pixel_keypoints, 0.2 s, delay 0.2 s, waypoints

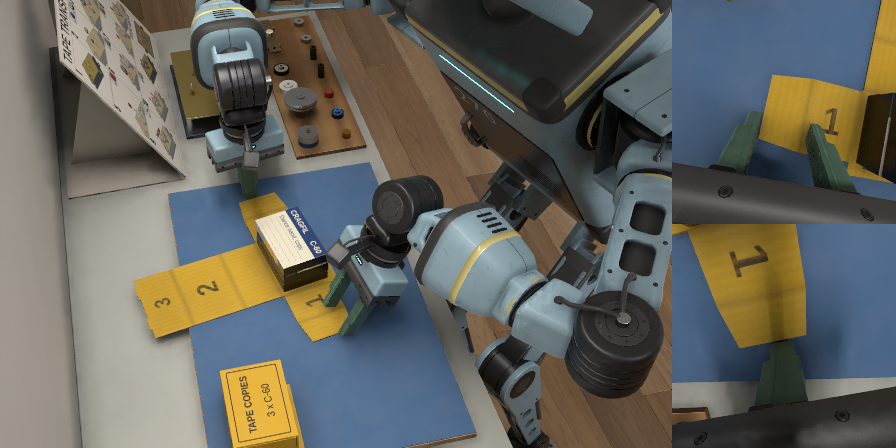R -140 -56 1497, 0 71 71, -91 29 -30, 0. L 6 126 1310, -42 73 54, -41 -68 60, 44. Base. Camera 1046, 0 -71 -71

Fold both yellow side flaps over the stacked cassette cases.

R406360504418444504406449504 L542546499494610501515664499 B500500500
